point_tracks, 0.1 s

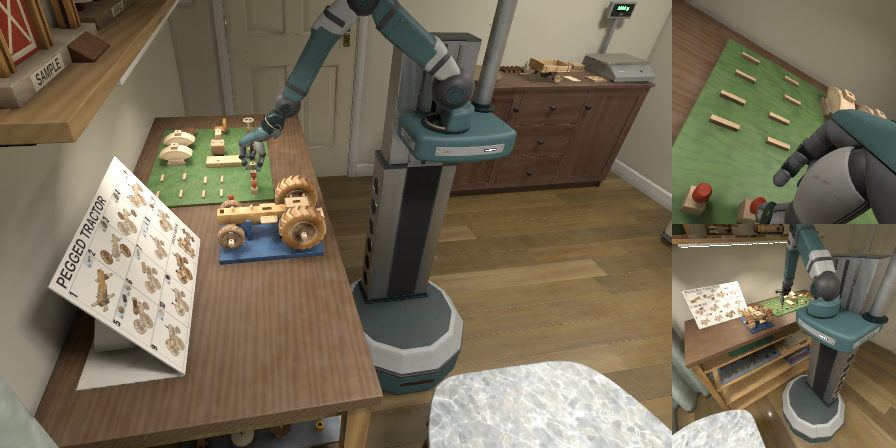R -267 -185 1315, -6 85 52, -98 -15 14, 10, tips 15 29 124, 15 64 126, 7 44 75. Base. Camera 1560, 4 -80 -59
0: (249.8, 129.1, 1.253)
1: (256.0, 166.0, 1.313)
2: (247.2, 164.8, 1.317)
3: (0.015, 0.029, 0.124)
4: (0.015, 0.064, 0.126)
5: (0.007, 0.044, 0.075)
base: (0.000, 0.000, 0.000)

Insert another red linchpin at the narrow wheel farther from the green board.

0: (250.1, 130.4, 1.256)
1: (256.3, 167.2, 1.316)
2: (247.3, 165.9, 1.320)
3: (0.015, 0.028, 0.124)
4: (0.015, 0.065, 0.126)
